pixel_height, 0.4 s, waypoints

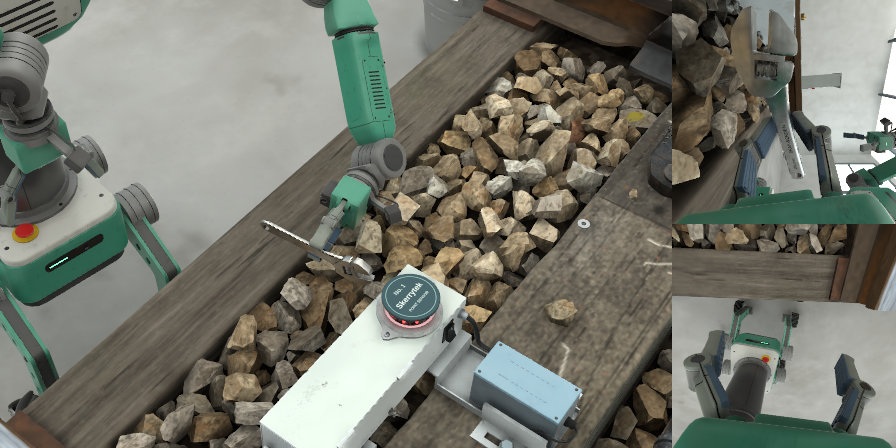R -388 951 907, 0 100 0, -74 0 -67, 116. L -32 1189 1018, -48 6 -87, 9 -99 -12, 22. Camera 1290, 0 74 67, 100 0 0

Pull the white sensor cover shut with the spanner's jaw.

R053196339500500500500 L314243107506496501478
